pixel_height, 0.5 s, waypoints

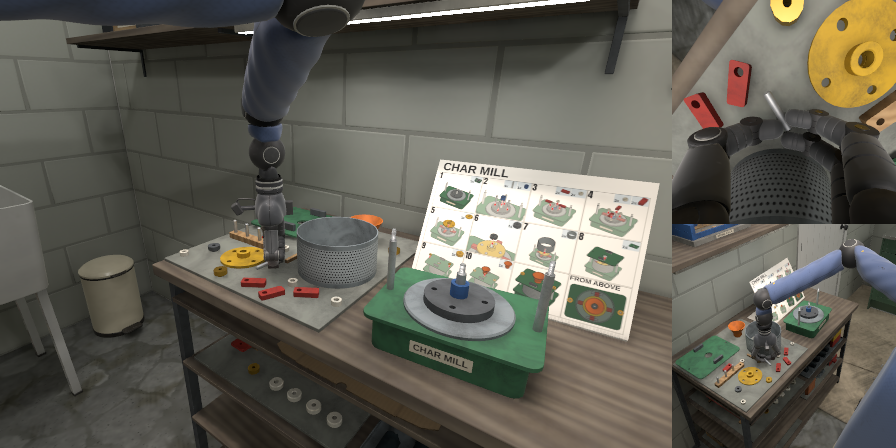R -144 400 806, 1 100 1, -12 -1 99, 0, tips 0 -12 159, 15 10 160, -15 7 159. Base. Camera 433, 0 35 94, 100 -1 0

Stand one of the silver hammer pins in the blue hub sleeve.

R277248047t500501500i500499500m500500500
